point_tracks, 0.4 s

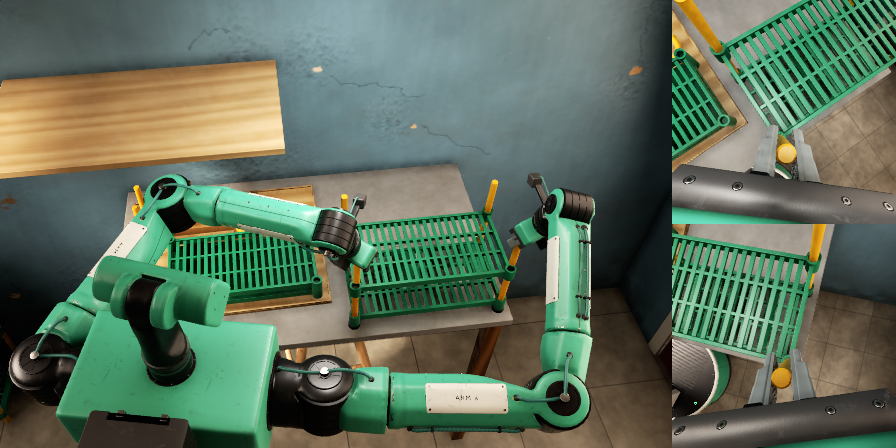R 407 37 1436, -23 32 92, 86 -37 34, 15. L 51 78 1405, 25 31 92, 81 45 -37, 15. Base. Camera 1363, 0 -66 -75
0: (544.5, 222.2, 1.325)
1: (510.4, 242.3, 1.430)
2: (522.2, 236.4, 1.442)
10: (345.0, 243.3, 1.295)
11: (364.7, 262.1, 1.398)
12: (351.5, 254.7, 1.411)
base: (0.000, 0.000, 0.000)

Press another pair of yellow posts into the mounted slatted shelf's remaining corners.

0: (545.5, 222.3, 1.325)
1: (514.0, 241.0, 1.433)
2: (520.9, 237.6, 1.439)
10: (345.7, 242.8, 1.294)
11: (362.3, 260.2, 1.401)
12: (354.8, 256.0, 1.408)
